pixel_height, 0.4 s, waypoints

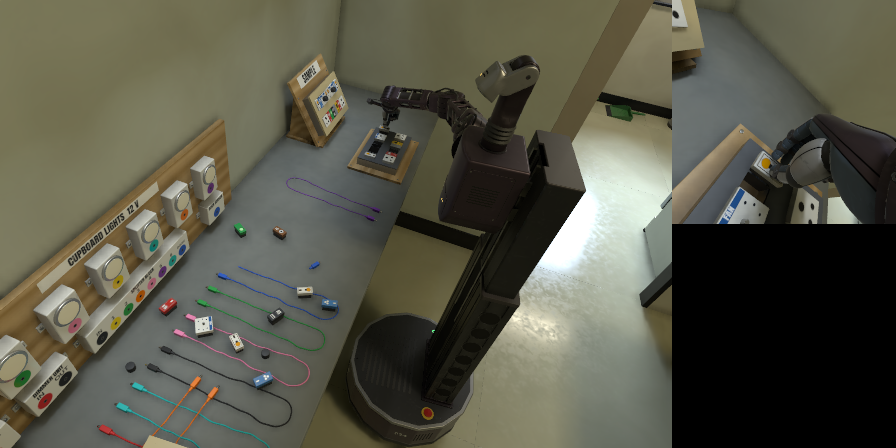R 308 941 1595, 0 100 -2, 36 2 93, 6, tips 13 31 105, 20 48 106, 5 50 106, -9 34 56, -18 33 50. Base. Camera 1026, 7 70 71, 99 -10 0

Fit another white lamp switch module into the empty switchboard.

R384125080500500500494t500507499i499492499m500494499r500500500l501500500
